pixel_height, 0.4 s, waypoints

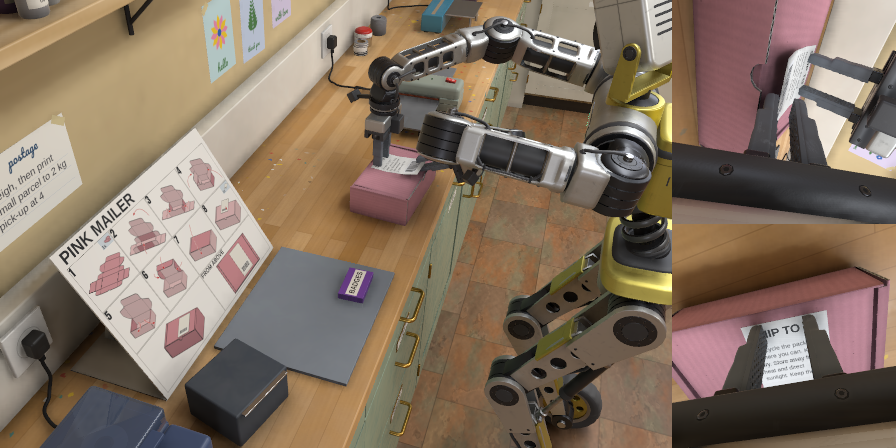R 106 779 1304, -1 100 0, 42 0 91, 34. L 202 773 1265, -82 43 38, -39 -90 18, 12. Base. Camera 862, 0 60 80, 100 0 0

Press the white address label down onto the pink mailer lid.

R381155086500500499500 L431171105471507462509
